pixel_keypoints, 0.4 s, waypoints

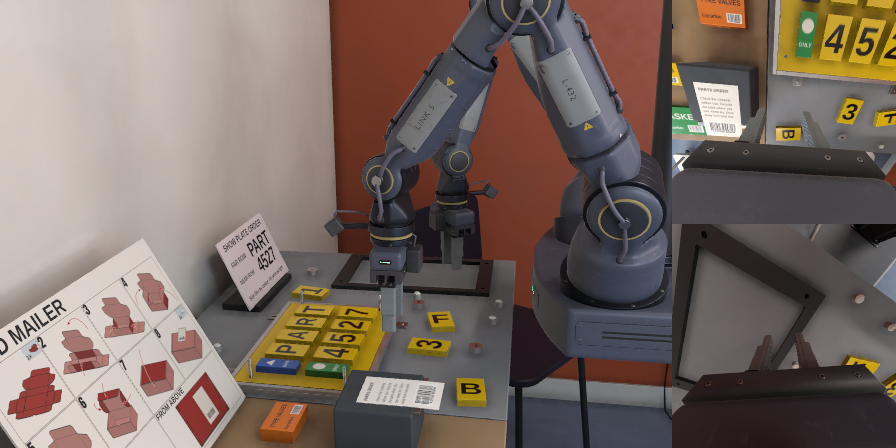R 246 79 1649, 4 96 28, 34 25 -91, 32. L 87 141 1194, 3 96 28, 23 -28 93, 51. Base. Camera 1413, -4 -96 -28

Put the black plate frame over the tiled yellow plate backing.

R611495492611569493611582491 L594520461598621463592649461 B500500500
